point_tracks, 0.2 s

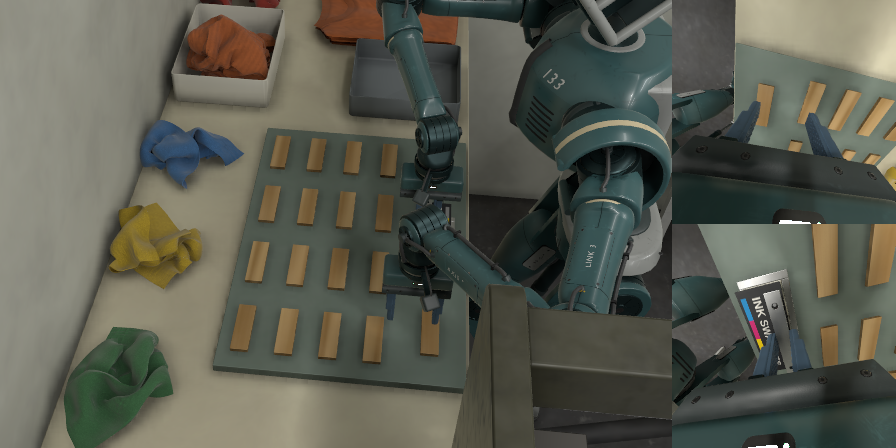R 172 -10 1719, -1 69 73, -100 -8 6, 17. L 130 151 1531, -2 69 72, -99 -9 6, 64. Base. Camera 1334, 2 -69 -72
0: (431.8, 171.3, 1.632)
1: (435.9, 218.4, 1.718)
2: (416.2, 216.8, 1.720)
10: (418.1, 265.7, 1.444)
11: (387.2, 310.3, 1.533)
12: (437.0, 315.0, 1.528)
base: (0.000, 0.000, 0.000)

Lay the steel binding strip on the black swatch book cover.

0: (431.4, 174.2, 1.637)
1: (434.2, 220.9, 1.723)
2: (417.3, 219.6, 1.725)
10: (418.1, 265.8, 1.444)
11: (387.2, 310.3, 1.533)
12: (437.1, 315.0, 1.528)
